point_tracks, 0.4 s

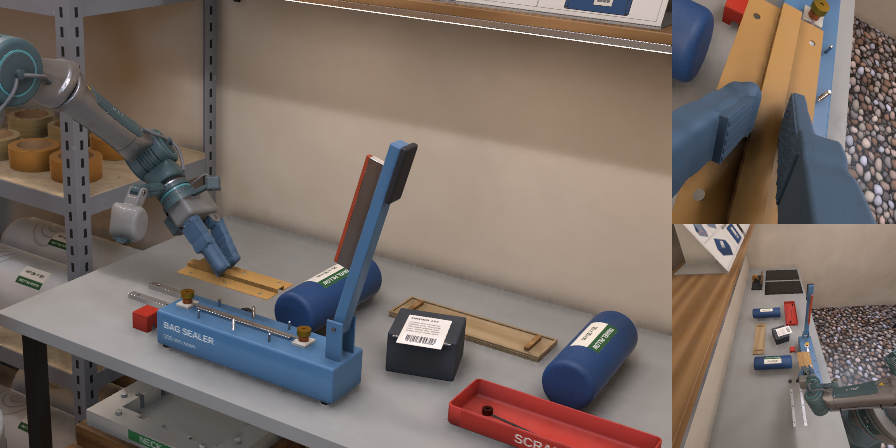R -200 73 1836, 55 80 -25, -52 9 -85, 18. Base. Camera 854, 4 -94 -34
0: (186.3, 210.6, 1.866)
1: (228.1, 263.3, 1.853)
2: (215.0, 266.1, 1.820)
base: (0.000, 0.000, 0.000)

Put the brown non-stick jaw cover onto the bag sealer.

0: (194.4, 235.2, 1.815)
1: (233.7, 290.6, 1.792)
2: (226.6, 292.2, 1.775)
